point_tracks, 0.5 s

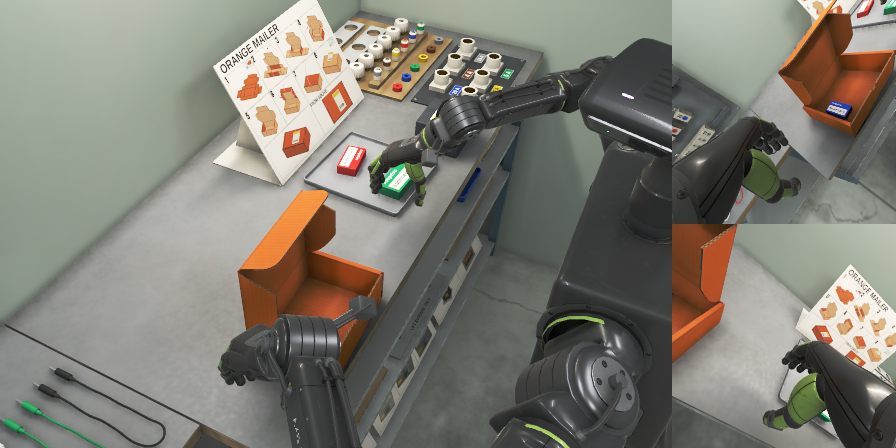R 121 -60 1344, 0 75 66, -89 -31 35, 75, tips 15 2 125, 21 92 126, 4 92 125, -13 93 121, -28 94 107. L -87 217 924, 1 75 66, 63 51 -59, 52, tips 15 -14 124, 21 -80 125, 4 -81 125, -13 -81 122, -27 -83 109. Base. Camera 1797, 0 -74 -67
0: (400.3, 141.6, 1.265)
1: (419.1, 199.3, 1.328)
2: (374.5, 185.2, 1.361)
3: (0.015, 0.002, 0.125)
4: (0.021, 0.092, 0.126)
5: (0.004, 0.092, 0.125)
6: (-0.013, 0.093, 0.121)
7: (-0.028, 0.094, 0.107)
10: (263.8, 326.1, 0.845)
11: (286.3, 401.6, 0.903)
12: (255.7, 367.2, 0.945)
13: (0.015, -0.014, 0.124)
14: (0.021, -0.080, 0.125)
15: (0.004, -0.081, 0.125)
16: (-0.013, -0.081, 0.122)
17: (-0.027, -0.083, 0.109)
base: (0.000, 0.000, 0.000)

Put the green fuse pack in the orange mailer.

0: (404.1, 107.8, 1.360)
1: (420.8, 163.5, 1.423)
2: (379.7, 150.1, 1.457)
3: (0.015, 0.002, 0.124)
5: (0.004, 0.091, 0.125)
7: (-0.028, 0.094, 0.108)
10: (264.0, 325.9, 0.845)
11: (286.6, 401.4, 0.903)
12: (255.8, 367.0, 0.945)
13: (0.015, -0.013, 0.124)
